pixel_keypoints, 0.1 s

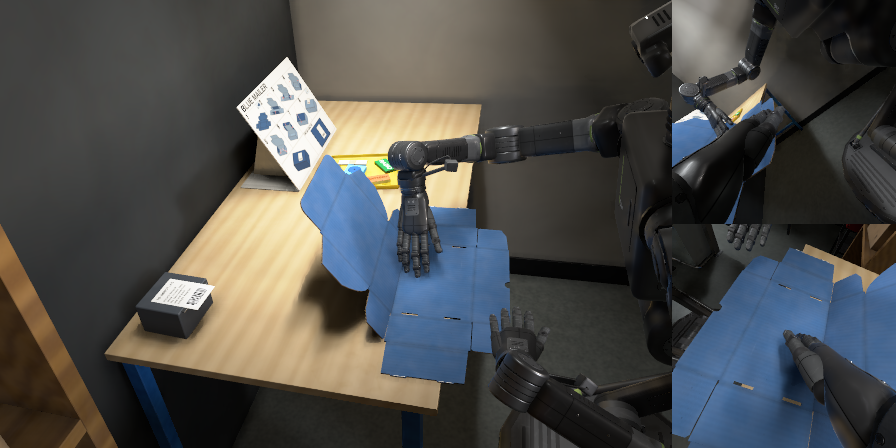R 237 39 1346, 47 56 68, -29 83 -48, 31, tips 56 104 74, 26 143 97, 7 157 97, -21 147 92, -40 123 85. L 348 268 1054, 17 58 80, -21 81 -54, 29, tips 55 -104 75, 27 -144 97, 5 -153 102, -18 -145 98, -40 -123 85. Base. Camera 1649, -9 -82 -57

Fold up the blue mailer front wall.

R577490502599515502596539506t501499500i500500500m490493508r497500499l500500500 L694658547687709547687678543t500500500i500500500m500500500l500500500 B500500500
